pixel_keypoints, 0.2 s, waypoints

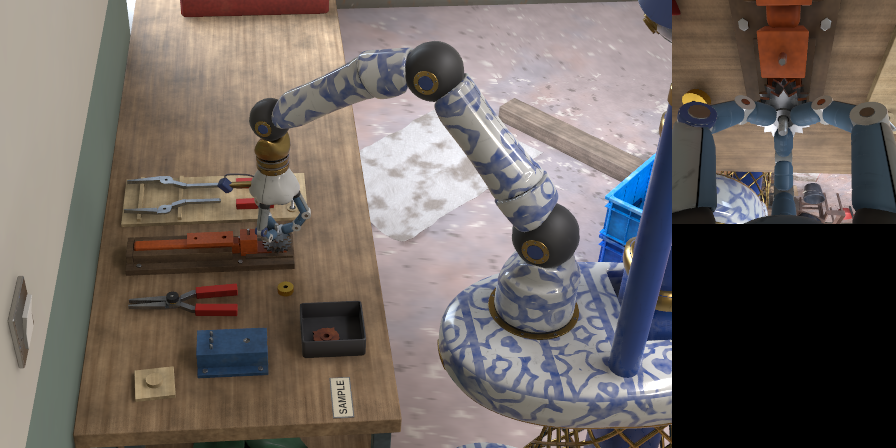R -112 16 2095, 1 80 60, 44 -55 71, 16, tips 0 -16 132, 14 8 132, -14 8 132. Base. Camera 1375, 1 -78 -62

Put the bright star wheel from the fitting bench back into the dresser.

R438436501435522500446504502t500498500i501501500m499501500 B500500500
